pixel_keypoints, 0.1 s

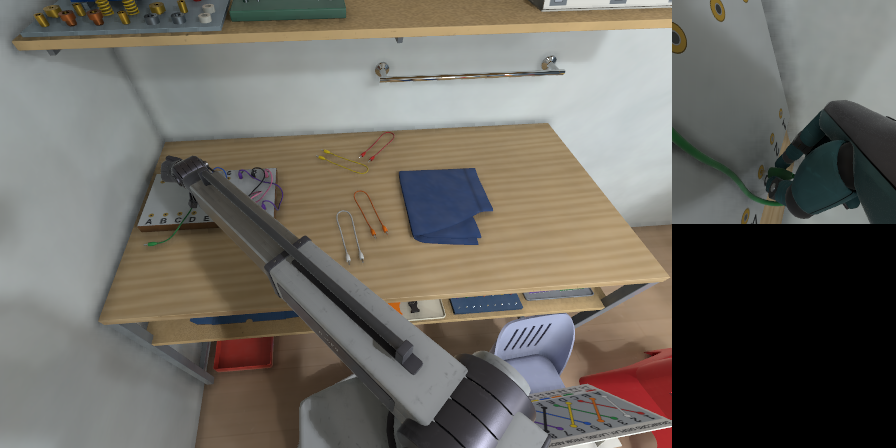R -479 -152 1014, 3 -12 99, -99 -10 2, 0, tips 15 39 123, 16 61 122, 7 33 76, -8 30 69, -17 31 61. Base. Head -5 53. Camera 1606, 0 -60 -80

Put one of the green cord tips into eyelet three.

R331426503t502513495i501490498m500499496r500499496l501500497 B500500500
